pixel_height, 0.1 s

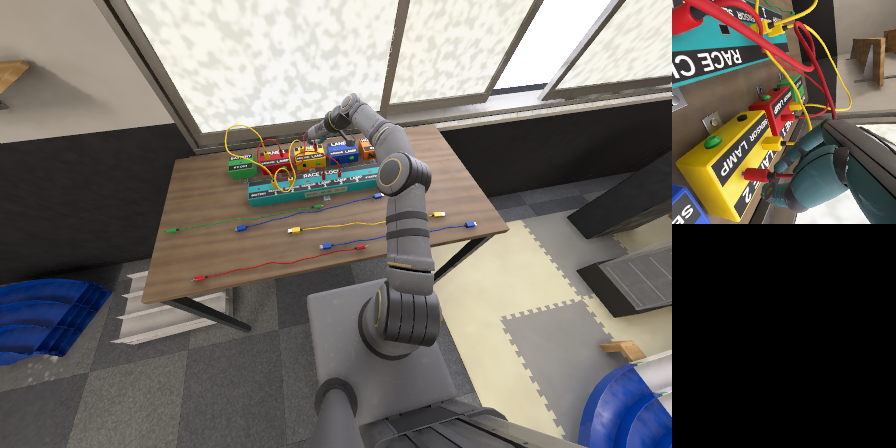R -75 536 688, -14 85 51, -98 -3 -21, 7, tips 13 25 104, 13 53 106, 5 37 63. Base. Camera 625, 0 85 53, 100 0 0

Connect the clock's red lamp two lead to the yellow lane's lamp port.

R314141089500500500494t500504500i501494500m500500500 B500500500
